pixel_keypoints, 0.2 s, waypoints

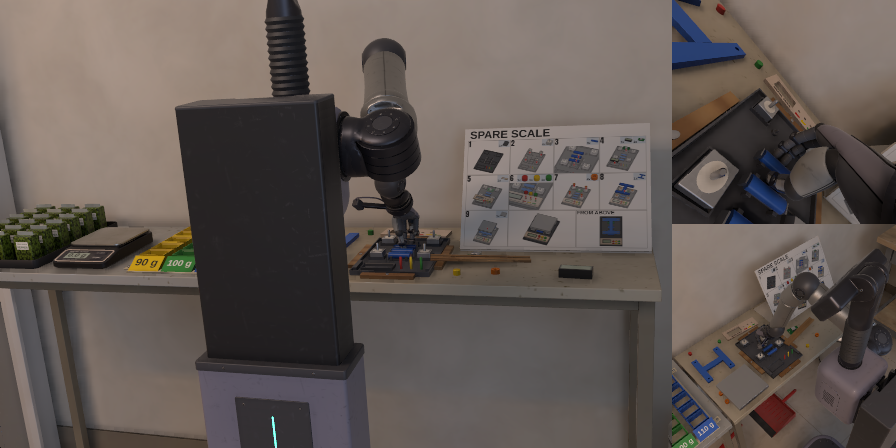R 164 52 1856, 9 96 25, 42 -26 87, 16, tips 10 26 103, 20 53 105, 4 55 104, -8 36 47. Base. Camera 550, -8 -96 -25

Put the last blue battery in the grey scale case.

R565442494564521487574510502t502482501i500514500m500513501r500499504 B500500500
